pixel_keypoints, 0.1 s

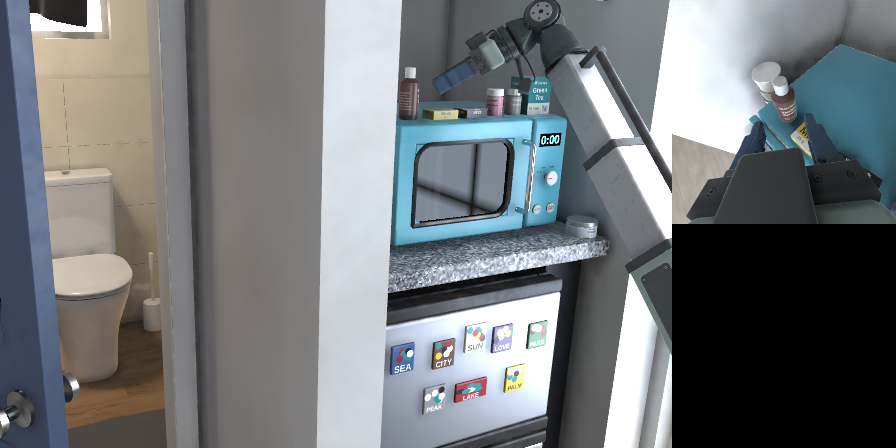R 204 -271 1361, -84 48 27, 16 -27 95, 57. Camera 1592, 2 -96 -27

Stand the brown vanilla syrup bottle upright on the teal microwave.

R646251508
